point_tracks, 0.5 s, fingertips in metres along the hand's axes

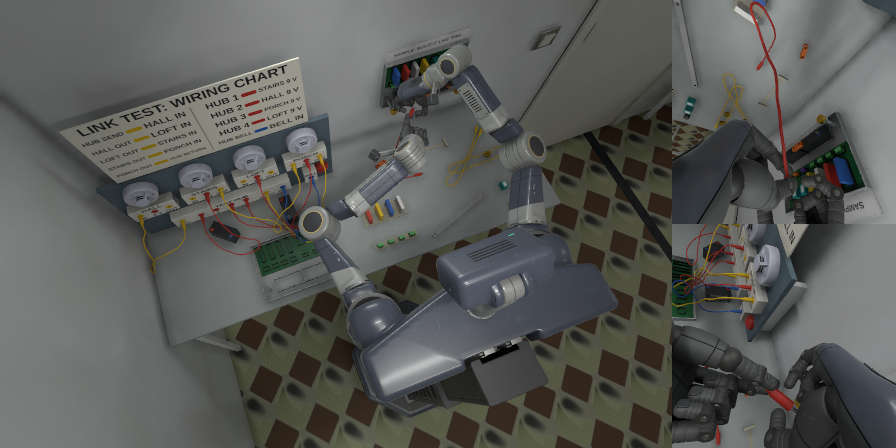R 228 -337 1281, 17 45 88, -92 -24 30, 15, tips 18 25 108, 17 66 108, 7 44 68, -10 42 59, -22 41 54. L 216 -312 1263, 3 -91 42, -28 -41 -87, 0, tips 15 -39 124, 16 -55 126, 7 -45 65, -10 -41 58, -21 -41 52. Base. Camera 1474, -3 -36 -93
0: (409.0, 83.5, 1.175)
1: (415.2, 113.5, 1.275)
2: (404.1, 111.6, 1.286)
3 thumb: (0.018, 0.025, 0.108)
4 index: (0.017, 0.066, 0.108)
5 middle: (0.007, 0.044, 0.068)
6 ring: (-0.010, 0.042, 0.059)
7 little: (-0.022, 0.041, 0.054)
10: (408.4, 152.6, 1.213)
11: (406.3, 117.1, 1.255)
12: (407.2, 121.2, 1.272)
13 thumb: (0.015, -0.039, 0.124)
14 index: (0.016, -0.055, 0.126)
15 middle: (0.007, -0.045, 0.065)
16 ring: (-0.010, -0.041, 0.058)
17 little: (-0.021, -0.041, 0.052)
base: (0.000, 0.000, 0.000)

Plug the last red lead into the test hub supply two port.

0: (411.0, 78.4, 1.168)
1: (416.9, 109.0, 1.268)
2: (406.1, 107.2, 1.278)
3 thumb: (0.018, 0.027, 0.107)
4 index: (0.017, 0.067, 0.108)
5 middle: (0.006, 0.044, 0.074)
6 ring: (-0.010, 0.041, 0.064)
7 little: (-0.022, 0.040, 0.058)
10: (408.4, 152.6, 1.213)
11: (406.3, 117.1, 1.254)
12: (407.2, 121.2, 1.272)
13 thumb: (0.016, -0.049, 0.121)
14 index: (0.018, -0.046, 0.122)
15 middle: (0.007, -0.045, 0.064)
16 ring: (-0.011, -0.042, 0.056)
